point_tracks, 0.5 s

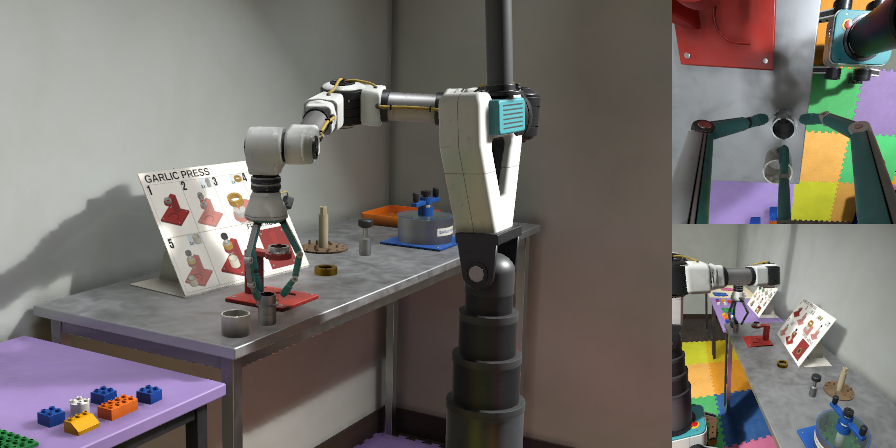R -138 135 1970, 0 98 17, 52 15 -84, 51, tips 0 -32 200, 27 16 199, -28 16 199. Base. Camera 551, 1 -98 -18
0: (265.5, 231.4, 1.949)
1: (258.2, 286.7, 2.000)
2: (274.4, 294.0, 1.940)
3: (0.000, -0.032, 0.200)
4: (0.027, 0.016, 0.199)
5: (-0.028, 0.016, 0.199)
base: (0.000, 0.000, 0.000)

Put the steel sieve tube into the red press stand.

0: (265.8, 236.3, 1.950)
1: (258.7, 291.5, 2.000)
2: (274.2, 298.7, 1.942)
3: (0.000, -0.029, 0.200)
4: (0.025, 0.015, 0.199)
5: (-0.026, 0.015, 0.199)
